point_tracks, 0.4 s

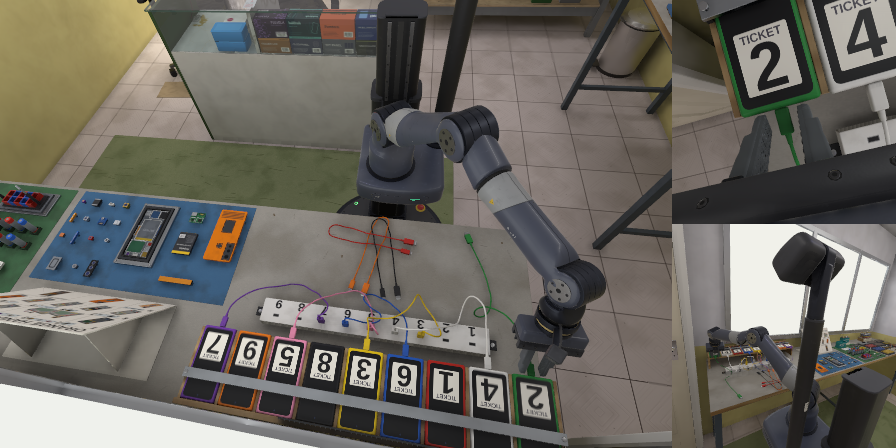R 397 289 723, -1 84 54, -98 -11 15, 28. Base. Camera 908, -8 -54 -84
0: (552.0, 325.4, 0.658)
1: (544.6, 368.1, 0.720)
2: (519.5, 364.2, 0.727)
base: (0.000, 0.000, 0.000)

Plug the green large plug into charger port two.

0: (557.0, 305.9, 0.642)
1: (548.0, 349.1, 0.708)
2: (522.5, 345.5, 0.715)
